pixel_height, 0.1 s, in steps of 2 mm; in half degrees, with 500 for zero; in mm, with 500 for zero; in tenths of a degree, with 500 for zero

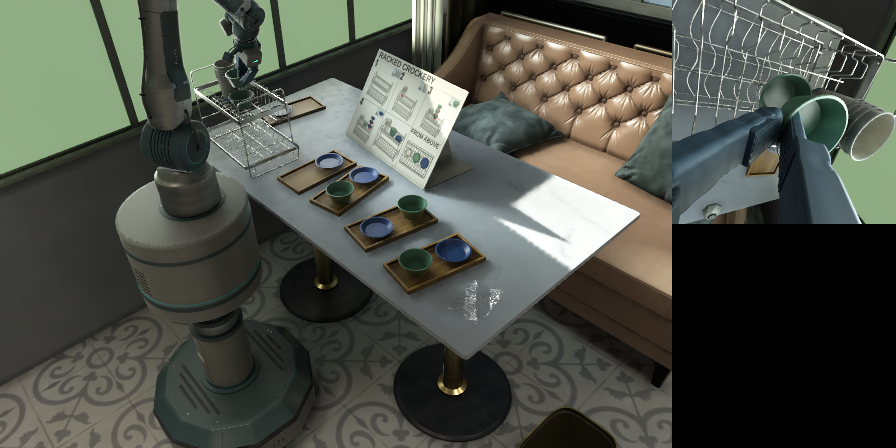R -338 711 1659, -24 91 35, -54 -42 73, 4. Base. Camera 1717, -4 62 79, 100 7 0

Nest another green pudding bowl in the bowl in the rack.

R242081497499500500496 B500500500
